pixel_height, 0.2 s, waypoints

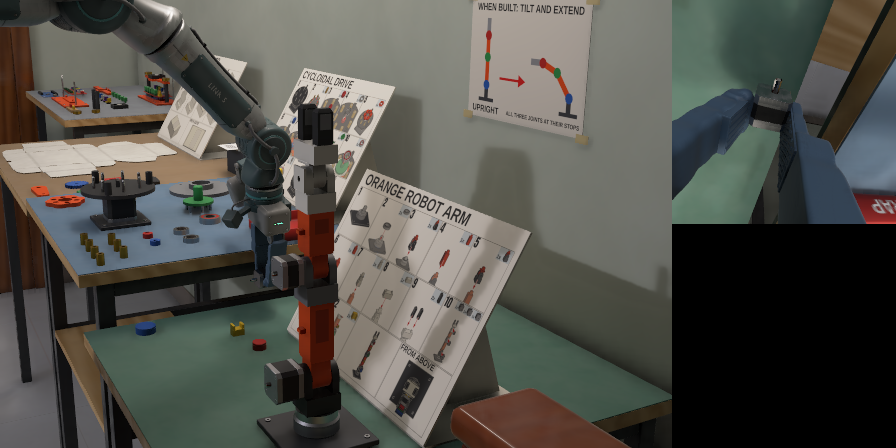R -124 503 1455, -2 98 19, -47 -18 87, 27. Base. Camera 567, 0 27 96, 100 0 0

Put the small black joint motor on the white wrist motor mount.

R264239125492501496473 B499500500
